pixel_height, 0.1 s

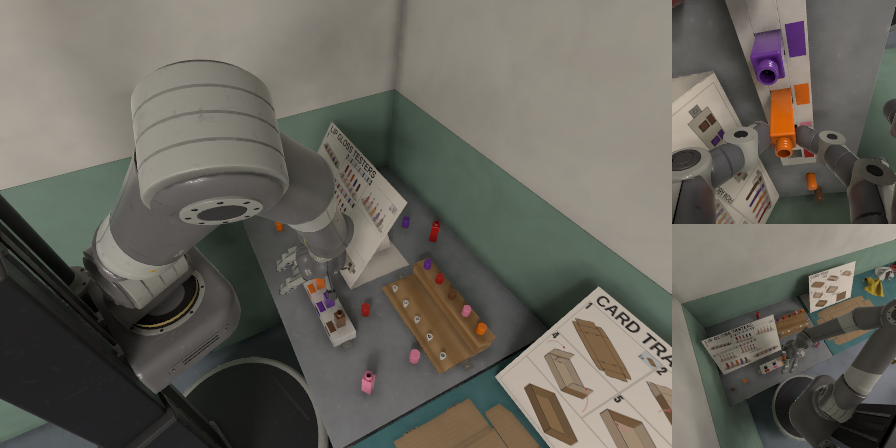R -69 732 542, -12 93 35, -97 -5 -23, 18, tips 0 -22 175, 30 95 176, 0 19 178, -30 94 176. Base. Camera 831, -2 72 70, 100 3 0

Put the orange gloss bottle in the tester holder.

R318274085500500500485t500508497i500500500m500486495r500500500 B500500500
